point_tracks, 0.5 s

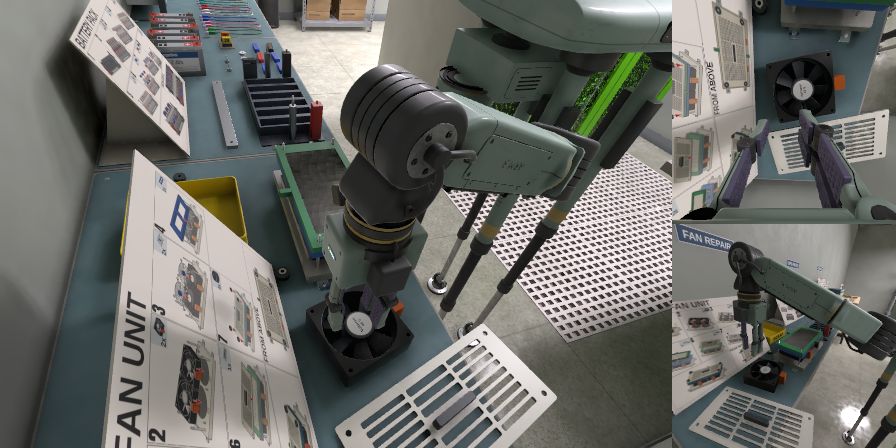R 24 105 427, -10 71 70, 93 -19 32, 38. Base. Camera 513, 9 -71 -70
0: (371.2, 242.8, 0.344)
1: (332.4, 316.2, 0.418)
2: (376.0, 303.5, 0.436)
base: (0.000, 0.000, 0.000)

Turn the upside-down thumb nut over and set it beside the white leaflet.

0: (294.1, 174.1, 0.431)
1: (280.3, 229.4, 0.528)
2: (305.9, 252.1, 0.501)
